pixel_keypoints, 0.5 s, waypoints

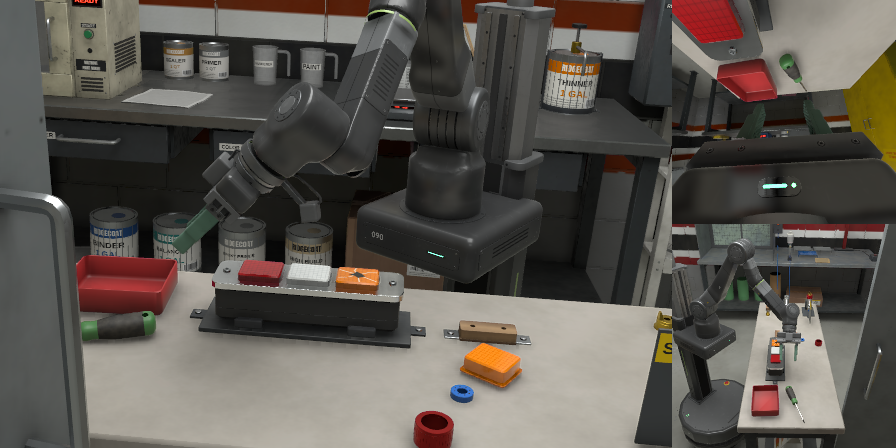R -193 12 1042, -71 63 33, -12 36 -93, 56. Base. Camera 546, 5 -93 -36

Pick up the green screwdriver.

R385458540316528505319561507 B500500500
